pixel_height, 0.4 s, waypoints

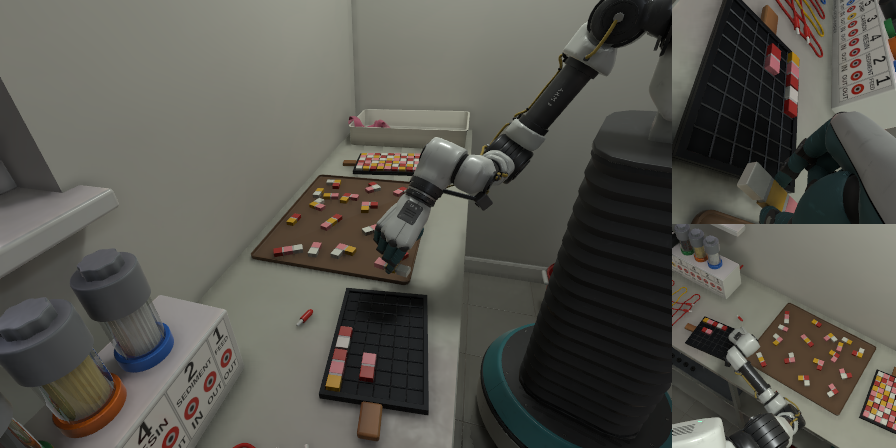R 83 457 562, -28 95 15, -53 -2 -85, 9, tips 16 29 124, 16 61 126, 6 45 63, -10 43 56, -22 42 51. Base. Camera 526, -4 53 85, 100 7 0

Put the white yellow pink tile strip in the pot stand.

R390274065500552501491t501511497i501489497r500500500l500500500 B500500500
